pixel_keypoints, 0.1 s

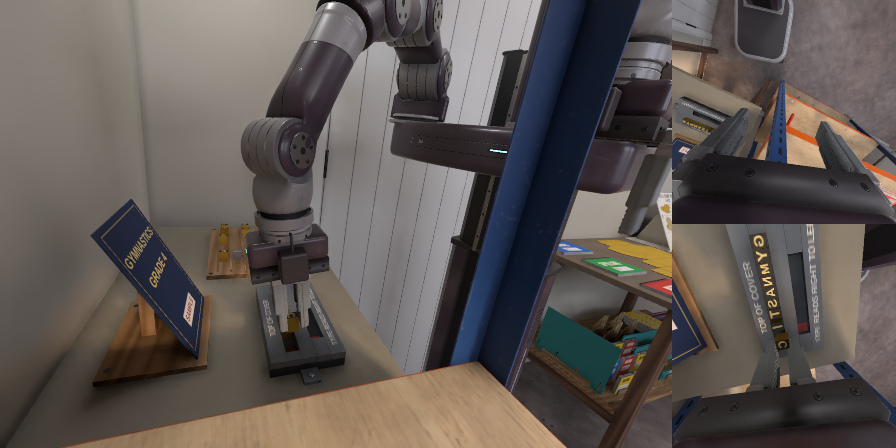R -60 126 413, 1 94 35, 94 -13 31, 17. L 254 -19 331, -11 95 30, 60 30 -74, 94. Base. Camera 1166, 11 -95 -30

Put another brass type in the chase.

R448516502444640504466632499 L771297501799496500676455500 B500500500
